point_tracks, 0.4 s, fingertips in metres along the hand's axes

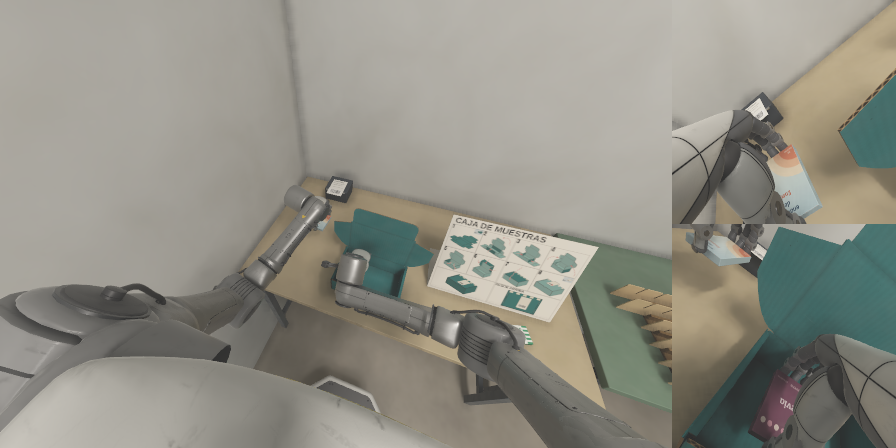R 72 176 848, 0 66 76, 39 -70 60, 80, tips 11 3 134, 25 99 136, 6 100 135, -11 100 131. L -58 -15 935, 0 65 76, -43 69 -59, 80, tips 11 -3 134, 25 -99 135, 7 -100 135, -11 -100 131. Base. Camera 1613, 0 -65 -76
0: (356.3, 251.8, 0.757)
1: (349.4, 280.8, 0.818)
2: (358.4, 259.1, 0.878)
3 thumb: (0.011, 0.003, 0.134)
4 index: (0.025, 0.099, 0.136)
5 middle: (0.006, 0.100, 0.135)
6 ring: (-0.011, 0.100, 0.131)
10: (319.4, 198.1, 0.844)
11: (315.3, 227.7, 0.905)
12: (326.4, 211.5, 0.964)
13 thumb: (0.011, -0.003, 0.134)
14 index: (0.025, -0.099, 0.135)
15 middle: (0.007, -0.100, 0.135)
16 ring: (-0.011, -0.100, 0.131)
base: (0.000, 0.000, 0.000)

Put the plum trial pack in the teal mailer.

0: (355.7, 260.2, 0.796)
1: (349.7, 285.4, 0.862)
2: (357.1, 267.2, 0.913)
3 thumb: (0.009, 0.011, 0.134)
4 index: (0.025, 0.095, 0.136)
5 middle: (0.006, 0.098, 0.135)
6 ring: (-0.011, 0.098, 0.131)
10: (319.5, 198.1, 0.844)
11: (316.2, 226.4, 0.909)
12: (325.7, 212.6, 0.960)
13 thumb: (0.009, -0.016, 0.134)
14 index: (0.024, -0.092, 0.135)
15 middle: (0.008, -0.096, 0.135)
16 ring: (-0.011, -0.098, 0.132)
